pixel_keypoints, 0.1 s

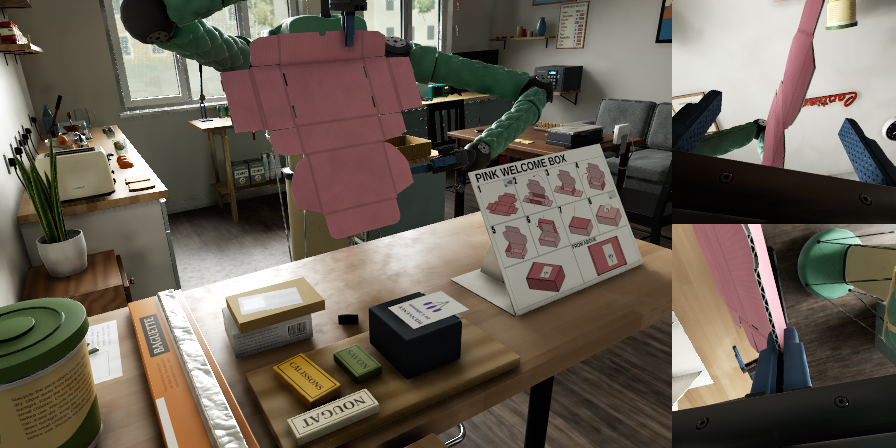R 32 -478 1240, 1 90 43, -49 -36 79, 2. L 249 -161 1349, -86 22 -46, 45 -9 -89, 110. Base. Camera 526, -5 -93 -36

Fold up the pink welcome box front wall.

R510153504511227507508226501 L614405497597408497569423497 B500500500
